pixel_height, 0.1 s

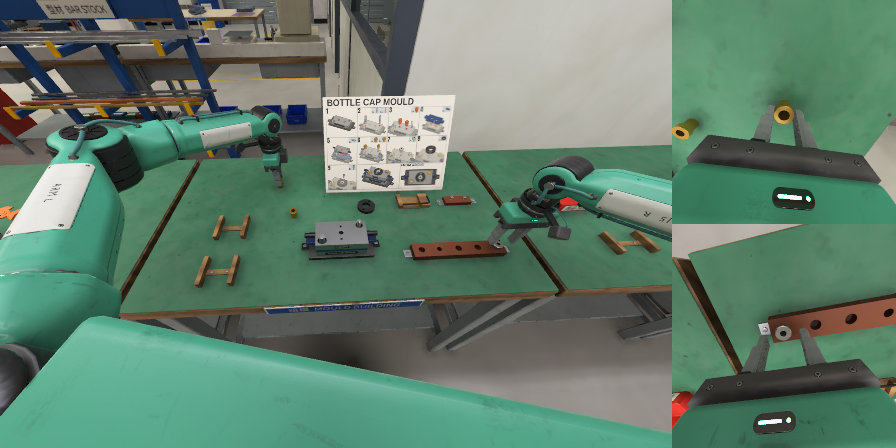R 451 491 358, 1 100 0, -100 1 -5, 46. L -204 512 637, 0 100 0, -6 0 100, 28. Camera 547, 0 77 64, 100 0 0

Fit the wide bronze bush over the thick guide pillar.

R502238056 L278175054500500500472
